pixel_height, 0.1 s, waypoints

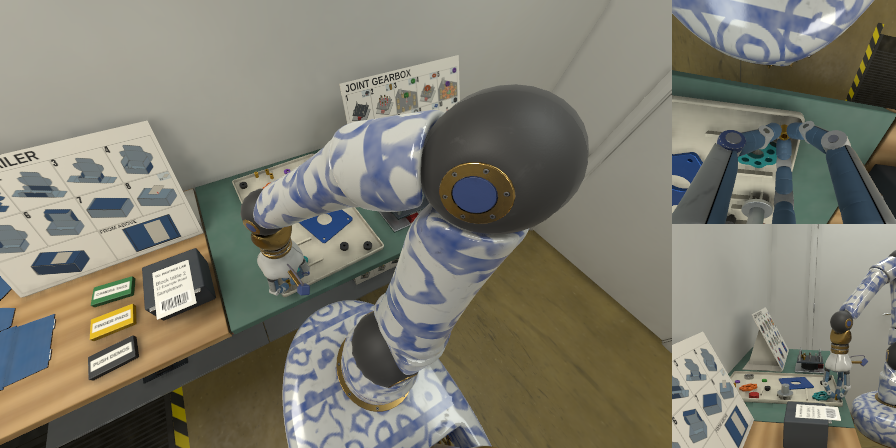R -113 577 270, 0 100 0, -99 0 -12, 8, tips 0 -12 147, 11 6 146, -10 6 147. Base. Camera 613, 0 80 60, 100 0 0

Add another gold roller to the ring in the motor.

R301259080499518499492t500503499i496498498m504498498 B500500500
